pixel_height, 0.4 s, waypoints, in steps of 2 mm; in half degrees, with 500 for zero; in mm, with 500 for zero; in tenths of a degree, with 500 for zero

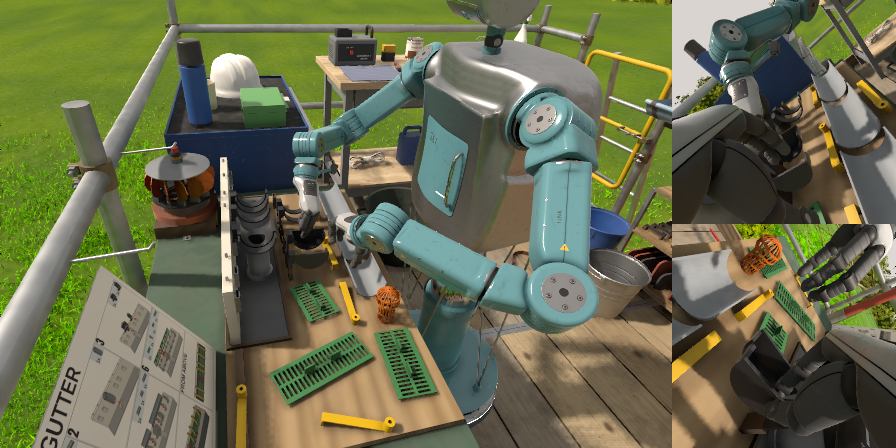R -67 595 826, -27 96 -7, 24 -1 -97, 0, tips 16 40 124, 19 53 126, 6 44 66. L 42 553 701, -12 97 23, 45 26 -85, 63, tips 15 -7 125, 21 -86 125, 4 -86 125. Base. Camera 1456, 2 57 82, 100 -4 0

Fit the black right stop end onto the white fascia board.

R306202457499501500500t501513495i500485493m500500498 L345249452500500500501t500500500i500500500m500499500 B500500500
